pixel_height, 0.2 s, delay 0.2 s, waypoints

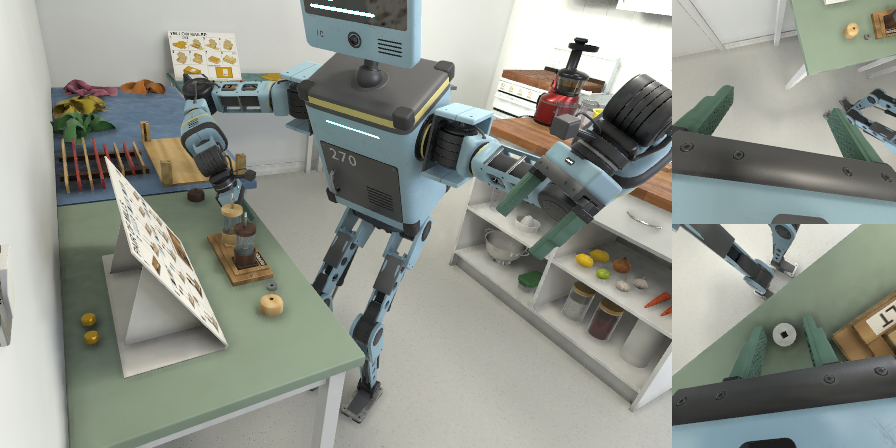R -188 662 1158, 50 87 4, 7 1 -100, 43. L 302 289 561, -51 86 -3, -6 0 100, 110. Base. Camera 678, 5 49 87, 99 -11 0

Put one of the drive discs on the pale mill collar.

R248219016500501500457 L521225390500500500500 B500500500
